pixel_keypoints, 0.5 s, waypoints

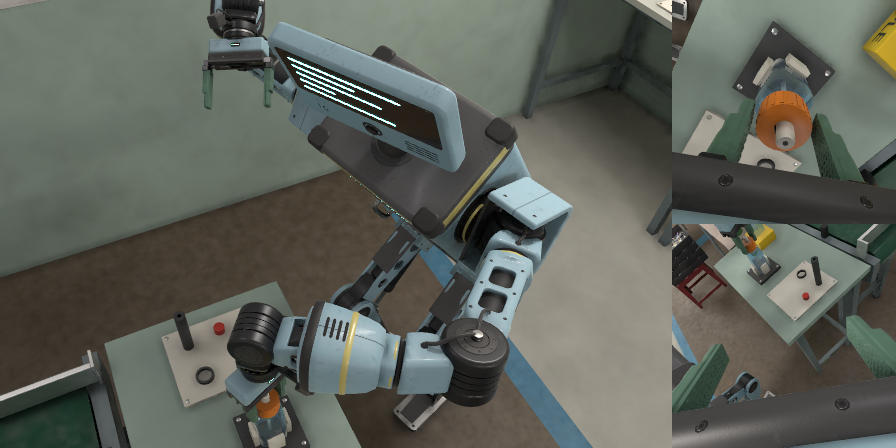R -194 -242 1215, -1 100 -9, -99 0 16, 110. L -119 300 1042, -2 68 73, -66 54 -52, 53. Base. Camera 1109, 1 -67 -74

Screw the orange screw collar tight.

R403229500 L425709500421767514440758486 B500500500
